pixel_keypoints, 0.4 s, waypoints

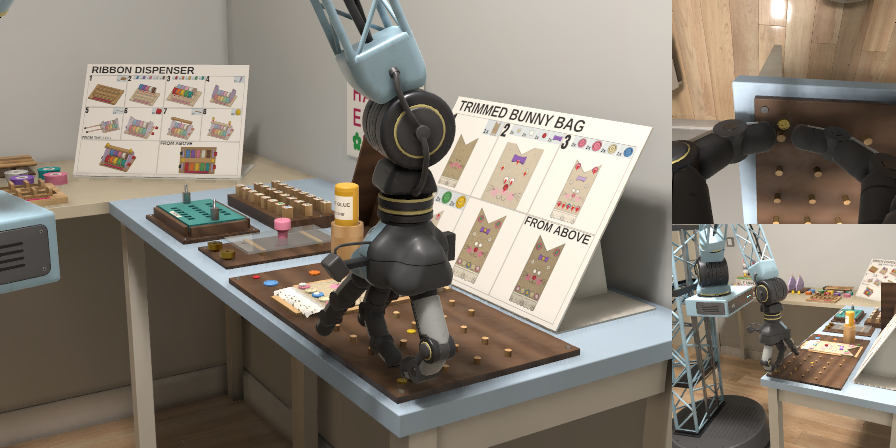R 74 163 983, 0 96 27, -50 -24 83, 12, tips 0 -19 158, 30 125 157, 0 17 160, -30 125 157. Base. Camera 426, 0 -97 -26

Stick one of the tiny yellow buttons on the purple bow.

R563579508572737504554720508t500500500i500500500m500500500r500501500 B500500500
